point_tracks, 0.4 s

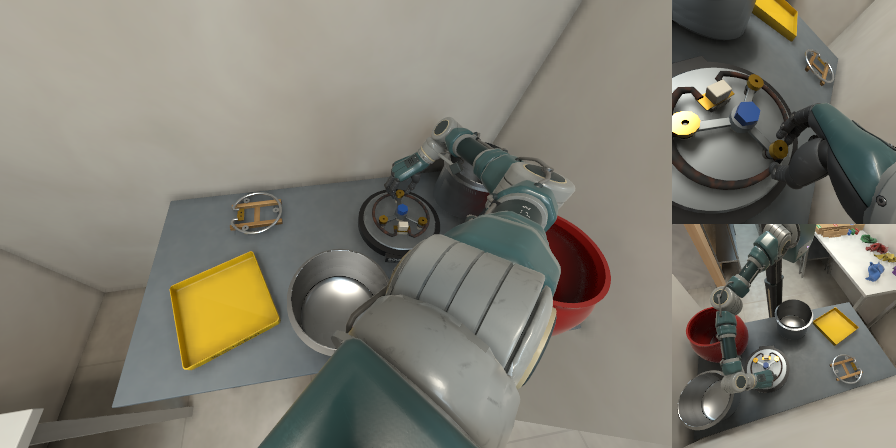R 215 -107 826, 1 55 83, -98 18 -11, 34, tips 15 23 124, 24 72 126, 6 72 125, -10 42 63, -22 40 56. Base. Head -48 56. Camera 732, 0 -56 -83
0: (408.1, 163.8, 0.726)
1: (407.5, 189.5, 0.829)
2: (391.9, 192.3, 0.823)
3: (0.015, 0.023, 0.124)
4: (0.024, 0.072, 0.126)
5: (0.006, 0.072, 0.125)
6: (-0.010, 0.042, 0.063)
7: (-0.022, 0.040, 0.056)
base: (0.000, 0.000, 0.000)
head: (-0.838, 0.976)

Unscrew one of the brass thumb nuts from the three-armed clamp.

0: (408.1, 164.6, 0.726)
1: (407.4, 194.5, 0.818)
2: (391.9, 188.9, 0.833)
3: (0.015, 0.023, 0.125)
4: (0.024, 0.072, 0.125)
6: (-0.010, 0.040, 0.065)
7: (-0.021, 0.039, 0.060)
head: (-0.837, 0.976)
